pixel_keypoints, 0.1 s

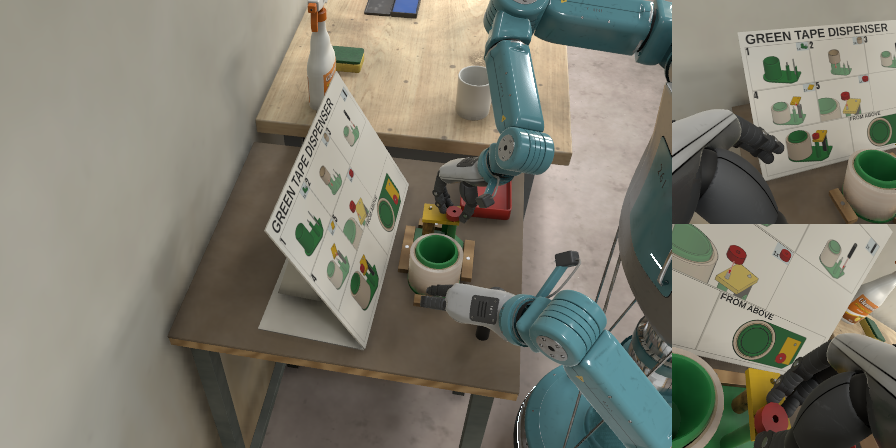R 216 -26 1238, 3 69 72, -66 -53 53, 24, tips 15 26 125, 24 65 126, 6 65 126. L 199 113 1007, 14 10 98, 98 12 -15, 96, tips 15 12 123, 21 -106 124, 4 -106 125. Base. Camera 989, -3 -69 -72

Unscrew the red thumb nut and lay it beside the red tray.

R623403500623484503611471497t501508498i499496498m500498499 L637614500t500500500i500500500m500500500 B500500500
